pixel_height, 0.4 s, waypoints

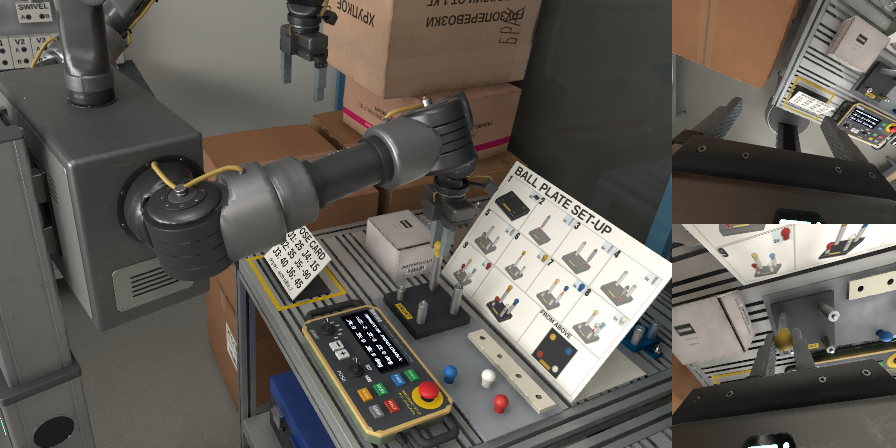R 258 721 1086, 0 100 0, 44 0 -90, 23. L -44 486 1324, 0 100 0, 61 0 -79, 110. Base. Camera 862, 3 53 85, 100 -6 0

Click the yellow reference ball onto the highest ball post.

R439247134500500500477 L301085376 B500500500
